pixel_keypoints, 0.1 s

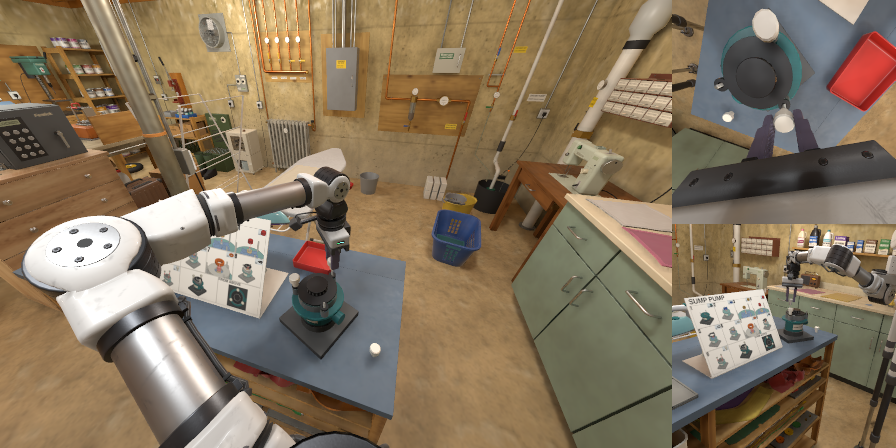R -10 99 607, 0 82 58, -38 -53 76, 27. Base. Camera 628, 0 -82 -57

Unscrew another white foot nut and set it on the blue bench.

R498492475500556481496541475 B500500500
